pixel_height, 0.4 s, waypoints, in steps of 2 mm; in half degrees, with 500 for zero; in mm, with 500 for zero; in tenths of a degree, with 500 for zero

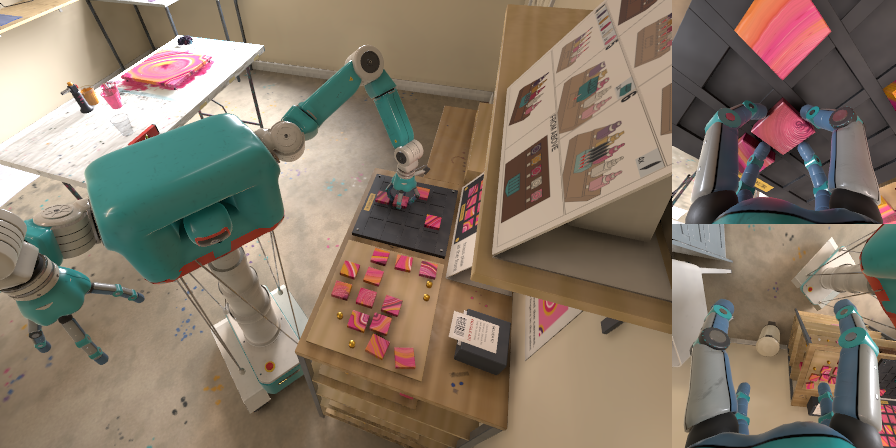R -421 513 237, 0 100 1, 83 -1 56, 126, tips 0 -73 123, 72 0 123, 0 72 123, -72 0 123. L 200 899 863, 0 100 1, 94 0 -34, 52, tips 0 33 123, 33 0 124, 0 -32 123, -33 0 123. Base. Camera 1781, -3 76 64, 100 4 0

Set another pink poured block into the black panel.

R092320634 L401196451500500500503t500501500i500500500m500499500r500500500
